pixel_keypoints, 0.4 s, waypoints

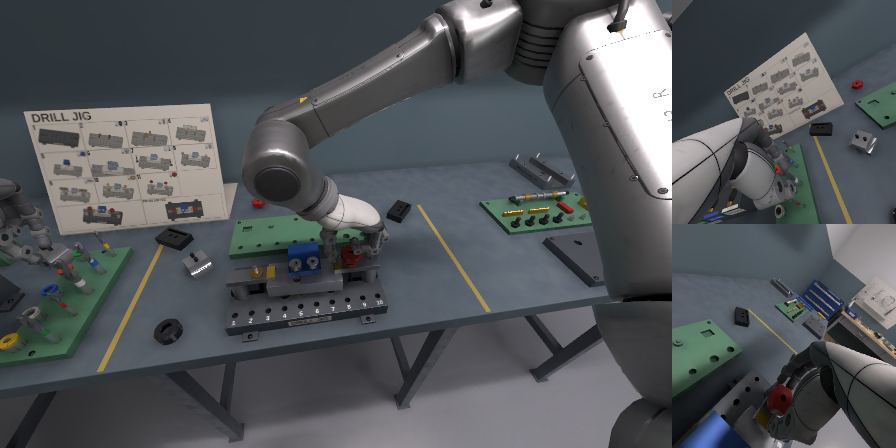R 29 53 473, 0 76 65, 95 -20 24, 47, tips 13 19 134, 26 82 135, 6 83 136, -11 43 71. L -438 34 374, 0 75 66, 38 61 -69, 6, tips 16 -34 134, 17 -67 135, 7 -47 80, -11 -43 71. Base. Head -9 41. Camera 465, 0 -75 -66

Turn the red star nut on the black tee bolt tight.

R517461503508561464519521540t500500500r500500500 L132426501199541505206525497t500500499i500500500m500500500r500500500 B501500500 E501500
